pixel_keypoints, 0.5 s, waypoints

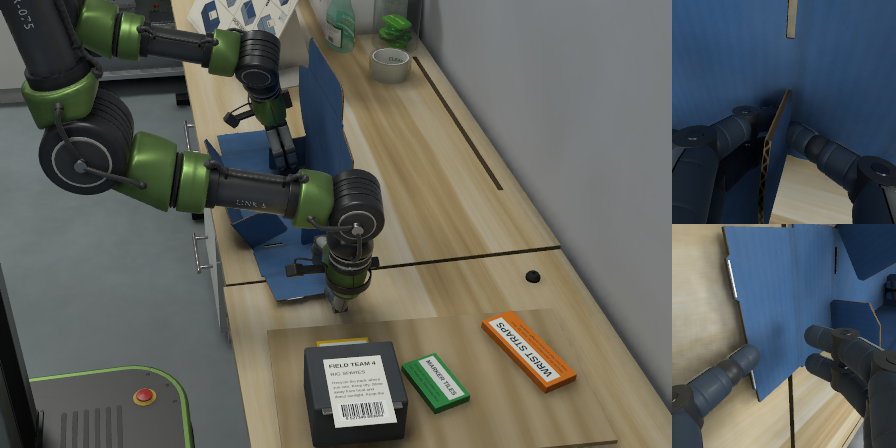R -13 77 1372, -22 14 97, -17 -98 10, 32, tips 0 -26 146, 12 23 147, -12 23 146. L -95 -116 1669, 24 85 46, -24 -41 88, 0, tips 0 8 141, 12 -6 143, -12 -5 145. Base. Camera 922, 3 -80 -60

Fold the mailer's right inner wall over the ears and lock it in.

R505518501490552501485513500t500511498i500500500m500500500 L429328504446412504448417504t500480489i500518493m500519490 B500499500
